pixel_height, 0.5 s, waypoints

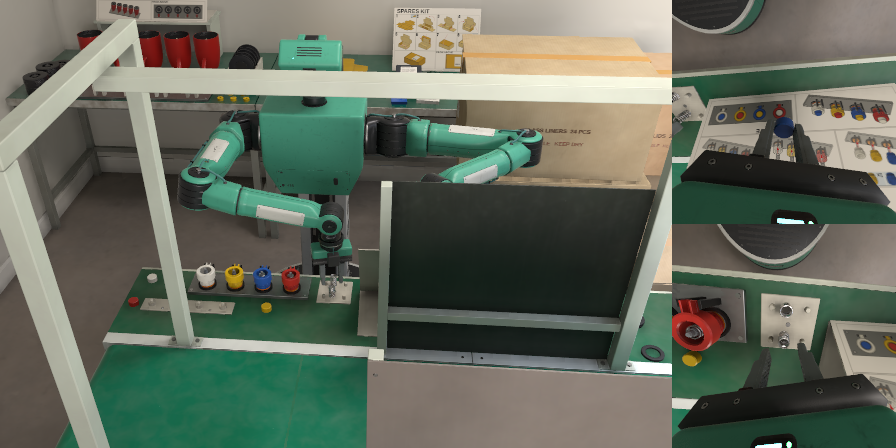R -32 1221 1511, 0 100 -1, 99 1 17, 39. L 240 1159 1529, -8 98 -20, 94 0 -35, 28. Base. Camera 1293, -1 56 83, 100 2 0

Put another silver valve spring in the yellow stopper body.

R331286043 L426256133500500500472 B500500500
